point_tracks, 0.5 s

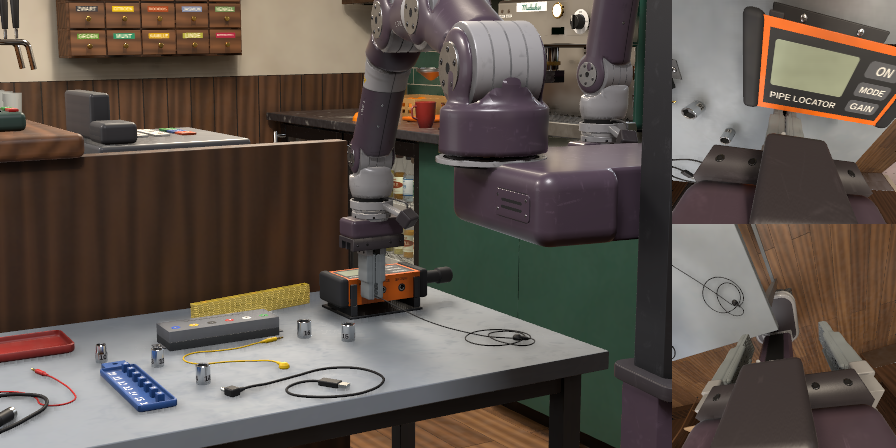R 402 -3 1642, 1 99 17, 94 -7 34, 94. L 59 109 1772, 1 99 17, 88 -9 46, 5. Base. Camera 455, -1 -99 -17
0: (601.4, 142.1, 1.622)
1: (566.6, 223.3, 1.623)
2: (630.8, 218.3, 1.661)
10: (370.5, 217.4, 1.751)
11: (377.6, 288.6, 1.777)
12: (364.2, 290.4, 1.766)
base: (0.000, 0.000, 0.000)

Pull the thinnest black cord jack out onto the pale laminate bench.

0: (601.7, 142.0, 1.622)
1: (566.8, 223.3, 1.623)
2: (631.1, 218.3, 1.661)
10: (376.9, 223.1, 1.727)
11: (382.2, 295.3, 1.752)
12: (371.8, 296.8, 1.743)
base: (0.000, 0.000, -0.001)
